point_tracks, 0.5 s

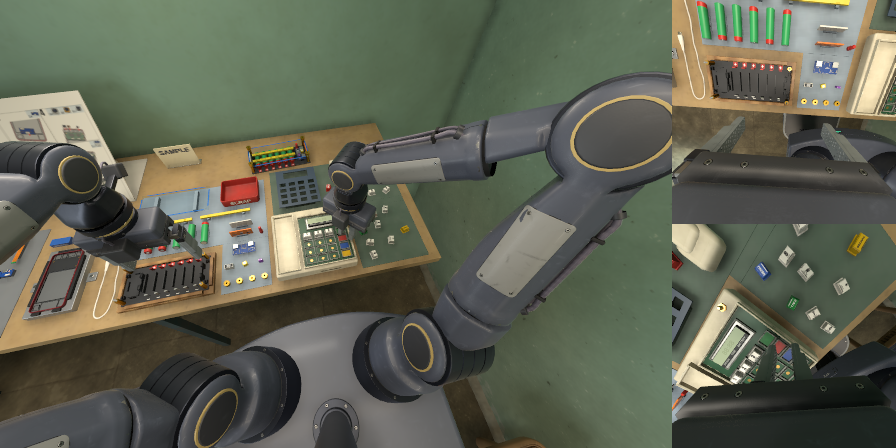R 28 20 630, 0 54 84, 83 47 -30, 20. L -326 64 468, 0 54 84, 98 -17 11, 110. Base. Head -12 57. Camera 607, 0 -54 -84
0: (348.3, 201.7, 0.529)
1: (339.3, 227.1, 0.636)
2: (352.8, 234.7, 0.624)
10: (115.0, 222.2, 0.368)
11: (198.2, 250.6, 0.475)
12: (125.5, 263.3, 0.461)
base: (0.000, 0.000, 0.000)
head: (-0.203, 0.999)

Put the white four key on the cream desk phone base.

0: (380.5, 219.9, 0.530)
1: (369.5, 238.3, 0.643)
2: (377.3, 253.5, 0.620)
10: (115.0, 222.3, 0.367)
11: (198.1, 250.6, 0.475)
12: (125.4, 263.3, 0.461)
